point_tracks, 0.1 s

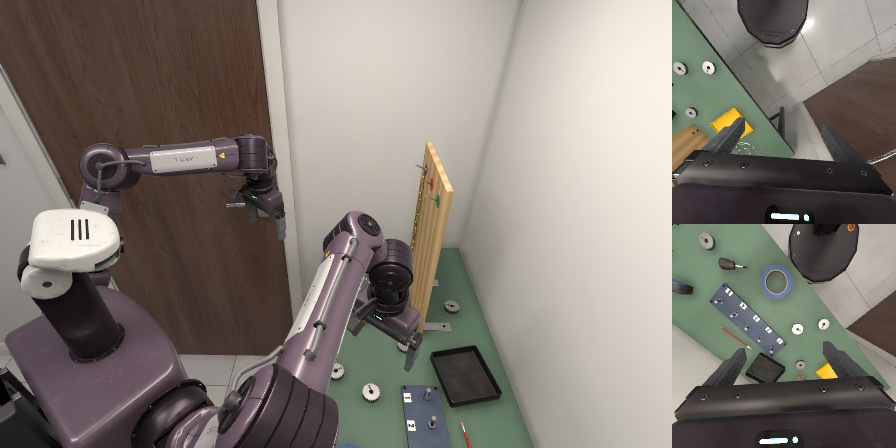R 88 233 701, 0 80 60, -77 -38 51, 110. L -191 6 1007, 0 80 60, -77 -38 51, 110. Base. Camera 948, 0 -80 -60
0: (385.8, 302.4, 0.629)
1: (410.6, 364.1, 0.668)
2: (353.8, 326.8, 0.734)
10: (260.1, 187.9, 0.936)
11: (250.2, 216.6, 1.041)
12: (282.1, 234.7, 0.974)
base: (0.000, 0.000, 0.000)

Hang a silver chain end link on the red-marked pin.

0: (387.1, 303.1, 0.629)
1: (411.7, 364.8, 0.667)
2: (354.7, 327.3, 0.733)
10: (260.9, 187.9, 0.934)
11: (250.8, 216.7, 1.039)
12: (282.7, 234.8, 0.973)
base: (0.039, -0.019, -0.103)
